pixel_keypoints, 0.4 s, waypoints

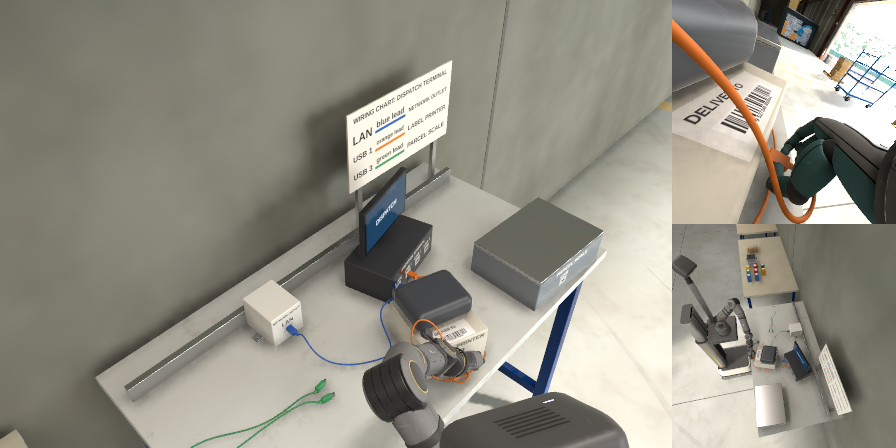R 307 347 1417, -3 51 86, 97 -17 14, 6, tips 15 26 91, 16 50 93, 5 38 52. Base. Camera 1219, -4 -77 -64

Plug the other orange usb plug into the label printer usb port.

R636687501622713501629710500t502523484i505477480m500500500
